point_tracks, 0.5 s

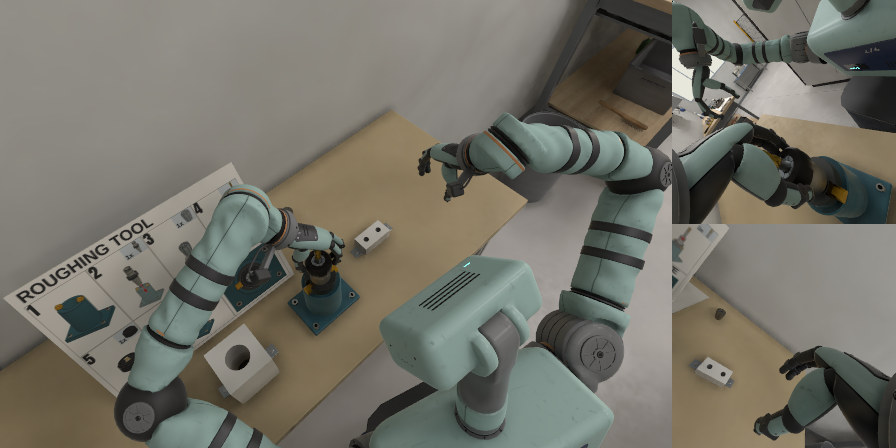R 189 -78 729, 3 55 84, -45 -74 50, 60, tips 13 3 105, 20 76 106, 6 76 105. L -32 69 710, 3 54 84, -96 26 -13, 47, tips 17 -8 105, 20 -68 105, 4 -67 106. Camera 816, -3 -55 -83
0: (449.3, 134.6, 0.629)
1: (448.0, 196.6, 0.709)
2: (423.2, 167.5, 0.749)
3: (0.013, 0.003, 0.105)
4: (0.020, 0.076, 0.106)
5: (0.006, 0.076, 0.105)
10: (312.4, 225.4, 0.609)
11: (299.9, 265.4, 0.705)
12: (335.0, 255.6, 0.714)
13: (0.017, -0.008, 0.105)
14: (0.020, -0.068, 0.105)
15: (0.004, -0.067, 0.106)

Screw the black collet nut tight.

0: (449.8, 134.7, 0.628)
1: (448.3, 196.8, 0.708)
2: (423.5, 167.6, 0.748)
3: (0.013, 0.002, 0.105)
10: (312.7, 225.7, 0.609)
11: (298.1, 266.3, 0.705)
12: (337.0, 255.5, 0.714)
13: (0.014, -0.006, 0.105)
14: (0.020, -0.072, 0.105)
15: (0.005, -0.072, 0.106)
